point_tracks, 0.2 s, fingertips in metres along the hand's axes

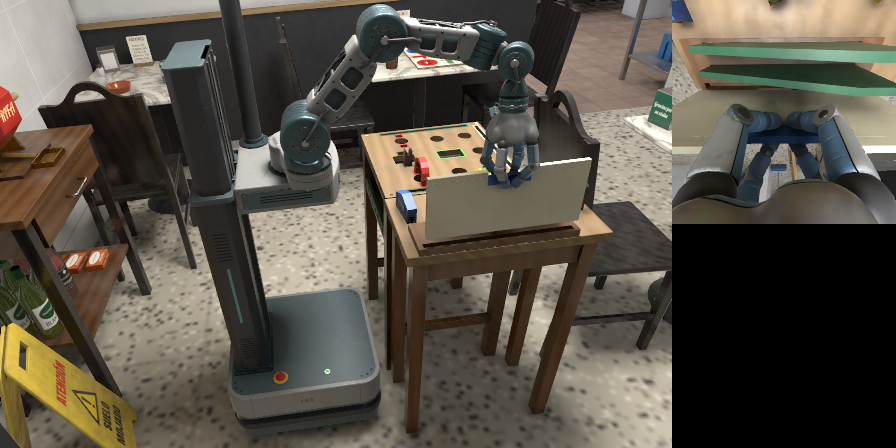R 395 -101 1099, 9 90 43, 77 21 -60, 16, tips 0 -18 155, 18 0 157, 0 17 156, -17 0 157. Base. Camera 761, -6 -81 -58
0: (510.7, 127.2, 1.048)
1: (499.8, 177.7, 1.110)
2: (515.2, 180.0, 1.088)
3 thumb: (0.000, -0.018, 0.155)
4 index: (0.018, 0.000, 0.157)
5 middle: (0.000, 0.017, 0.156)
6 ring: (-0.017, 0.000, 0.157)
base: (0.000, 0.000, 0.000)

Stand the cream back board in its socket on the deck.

0: (512.9, 102.8, 1.019)
1: (506.2, 156.7, 1.075)
2: (515.6, 157.6, 1.062)
3 thumb: (0.000, -0.001, 0.145)
4 index: (-0.013, 0.000, 0.136)
5 middle: (0.000, -0.013, 0.136)
6 ring: (0.015, 0.000, 0.136)
